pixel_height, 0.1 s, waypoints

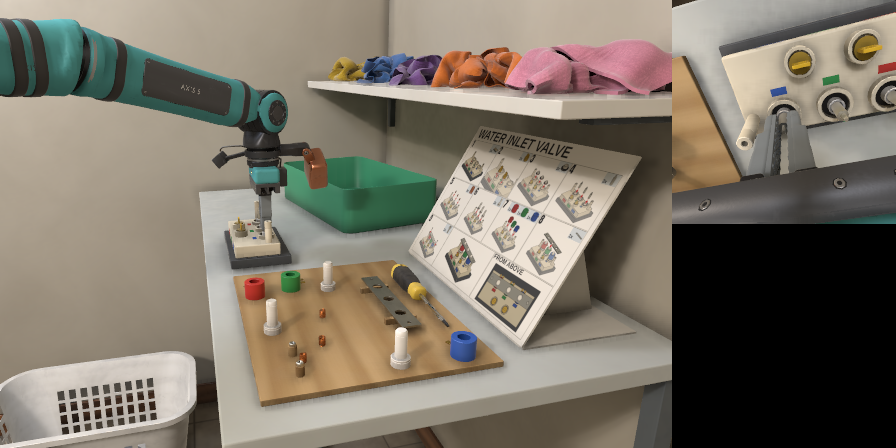R -146 299 1028, 0 100 0, -26 0 96, 9. Camera 376, 0 28 96, 100 1 0

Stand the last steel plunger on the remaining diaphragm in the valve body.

R265222077500498500512
